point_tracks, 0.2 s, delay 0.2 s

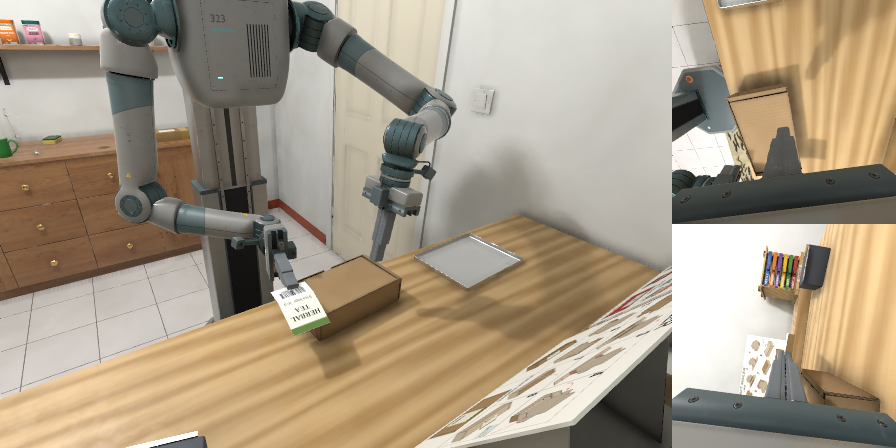R -91 128 758, 36 43 -83, -2 89 45, 0. L 91 69 817, -18 92 35, 58 38 -72, 0. Base. Camera 567, 2 -89 -45
0: (277.6, 255.8, 0.858)
1: (290.6, 281.0, 0.753)
2: (290.9, 288.9, 0.762)
10: (388.1, 203.4, 0.775)
11: (378.9, 256.0, 0.810)
12: (373.0, 252.0, 0.824)
base: (0.000, 0.000, 0.000)

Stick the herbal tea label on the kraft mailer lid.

0: (302.5, 236.9, 0.944)
1: (322.7, 256.0, 0.845)
2: (322.6, 263.3, 0.854)
10: (366.8, 207.1, 0.747)
11: (358.6, 261.6, 0.781)
12: (352.5, 257.5, 0.795)
